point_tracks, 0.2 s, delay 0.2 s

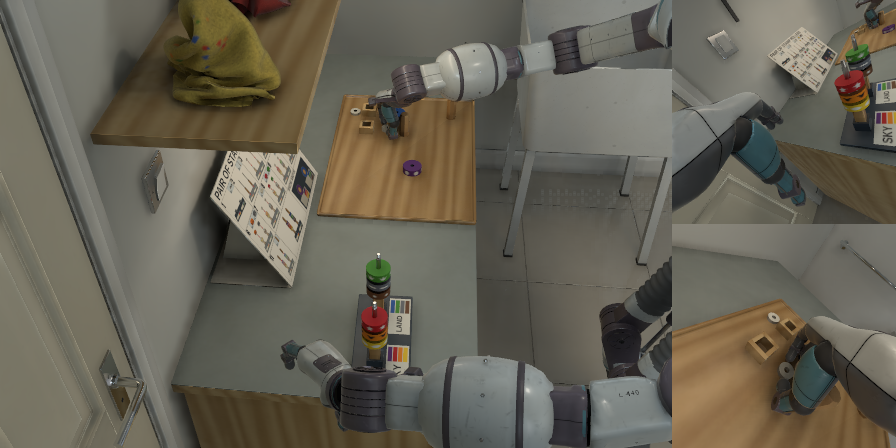R 150 -273 2111, 3 73 69, -21 -67 72, 21, tips 24 29 133, 25 86 135, 9 54 93. L -28 293 1287, -11 58 80, 58 69 -42, 119, tips 22 14 152, 30 -130 154, 6 -130 154. Base. Camera 1225, -4 -74 -67
0: (387.2, 93.7, 2.029)
1: (388.4, 132.9, 2.097)
2: (384.7, 124.8, 2.126)
3: (0.024, 0.029, 0.133)
4: (0.025, 0.086, 0.135)
5: (0.009, 0.054, 0.093)
10: (325.9, 359.0, 1.191)
11: (342.1, 420.0, 1.258)
12: (296.9, 358.0, 1.317)
13: (0.022, 0.014, 0.152)
14: (0.030, -0.130, 0.154)
15: (0.006, -0.130, 0.154)
base: (0.000, 0.000, 0.000)

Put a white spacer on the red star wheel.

0: (387.3, 94.0, 2.029)
1: (387.9, 131.9, 2.101)
2: (385.3, 126.2, 2.122)
3: (0.025, 0.037, 0.131)
4: (0.026, 0.078, 0.133)
5: (0.009, 0.054, 0.086)
10: (325.8, 359.1, 1.191)
11: (342.1, 420.1, 1.258)
12: (296.9, 358.1, 1.317)
